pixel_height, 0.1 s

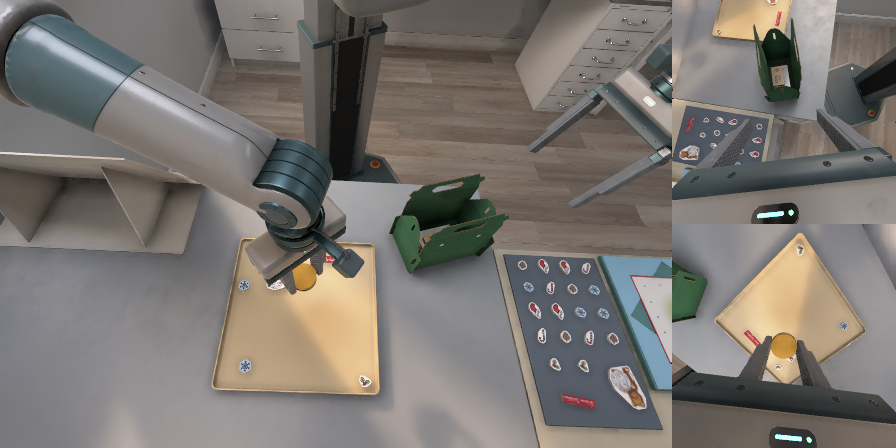R -36 513 186, 0 100 0, -78 0 -63, 45. L 418 432 362, -41 91 -11, -26 0 97, 119. Base. Camera 644, 3 87 49, 100 -4 0

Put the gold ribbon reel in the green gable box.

R338252177500511500497 L556171212 B500500500
